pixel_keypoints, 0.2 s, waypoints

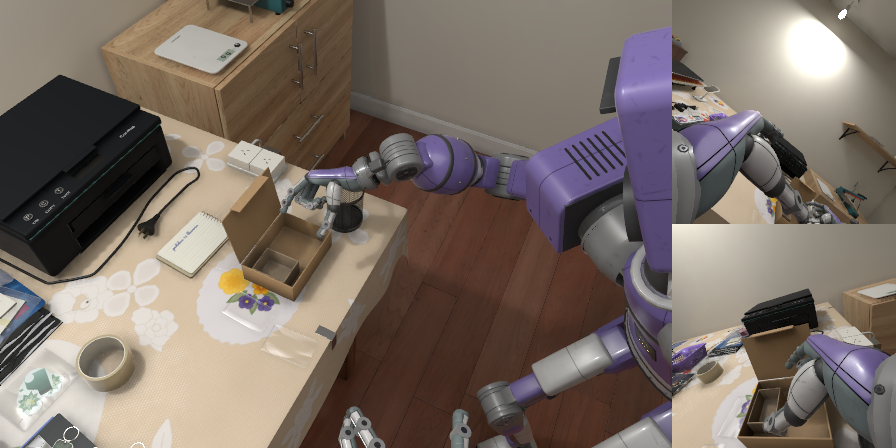R -64 -9 1058, -50 86 10, -79 -50 36, 53, tips 15 0 124, 15 93 125, 6 43 74, -10 40 66. L 75 205 567, -12 -66 75, 97 7 21, 96, tips 15 12 123, 21 -106 124, 4 -106 125, -13 -107 122. Camera 937, 0 -64 -77

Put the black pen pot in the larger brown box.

R518389517496481514468447519t500500500i500500500m500500500r500500499 L601912500
